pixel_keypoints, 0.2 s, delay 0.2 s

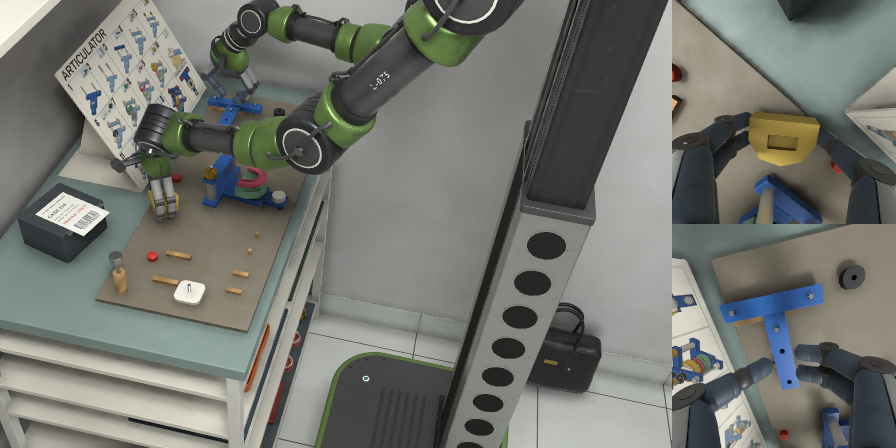R -246 -294 1766, -8 73 68, 95 26 -17, 20, tips 0 -19 129, 12 18 131, -12 18 131. L -361 -50 1548, -8 73 68, -41 -64 64, 66, tips 0 41 145, 12 -41 147, -12 -41 147. Base. Camera 1947, 8 -73 -68

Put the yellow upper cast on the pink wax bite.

R392242508384305508402312507t500500500i500500500m500500500 L319393500319446497328479503t500485498i500511499m500511499 B500500500
